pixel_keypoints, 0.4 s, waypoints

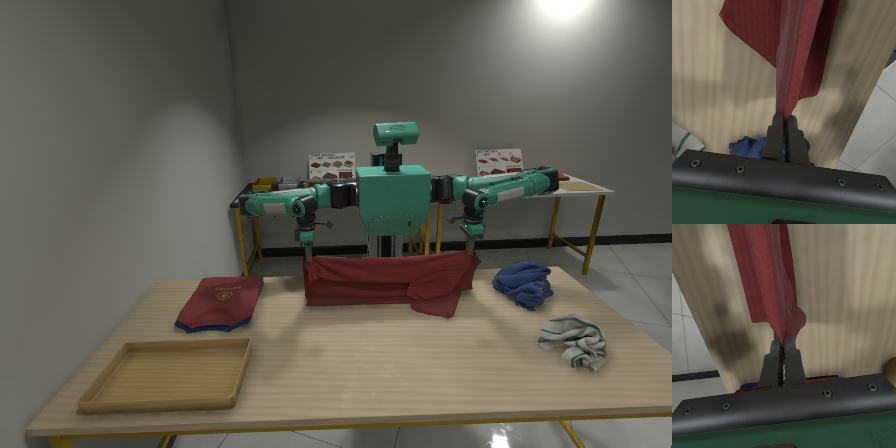R -102 128 1359, 4 92 39, 2 39 -92, 4. L 511 103 1370, 4 92 39, -3 -38 92, 4. Base. Camera 797, -3 -94 -35

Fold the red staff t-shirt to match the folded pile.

R470527480472567481472570489 L637516479633557480634560488 B500500500
